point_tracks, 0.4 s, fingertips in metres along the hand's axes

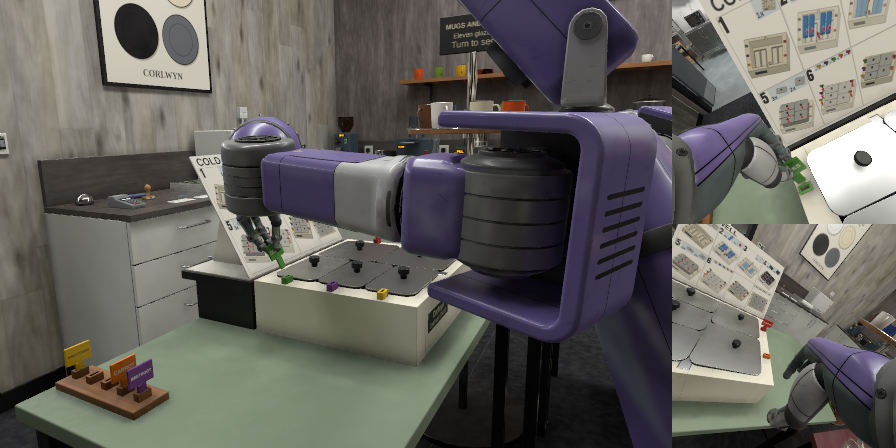R 388 -35 1084, -7 94 33, -55 -31 77, 32, tips 16 15 124, 15 80 125, 6 44 75, -10 40 66. L -132 45 995, 31 92 22, 85 -17 -50, 0, tips 15 -39 124, 23 -53 126, 7 -54 125, -11 -43 56. Base. Camera 426, -2 -98 -19
0: (517.7, 154.8, 1.044)
1: (516.9, 210.8, 1.064)
2: (497.8, 204.1, 1.104)
3 thumb: (0.016, 0.015, 0.124)
4 index: (0.015, 0.080, 0.125)
5 middle: (0.006, 0.044, 0.075)
6 ring: (-0.010, 0.040, 0.066)
10: (251.2, 190.4, 0.968)
11: (275.3, 244.1, 0.990)
12: (267.6, 245.5, 1.000)
13 thumb: (0.015, -0.039, 0.124)
14 index: (0.023, -0.053, 0.126)
15 middle: (0.007, -0.054, 0.125)
16 ring: (-0.011, -0.043, 0.056)
base: (0.000, 0.000, 0.000)

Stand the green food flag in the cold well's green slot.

5 middle: (0.006, 0.044, 0.074)
6 ring: (-0.010, 0.041, 0.065)
10: (255.8, 193.8, 0.966)
11: (279.1, 247.8, 0.989)
12: (271.2, 249.2, 0.998)
13 thumb: (0.016, -0.053, 0.119)
14 index: (0.022, -0.046, 0.123)
15 middle: (0.006, -0.048, 0.122)
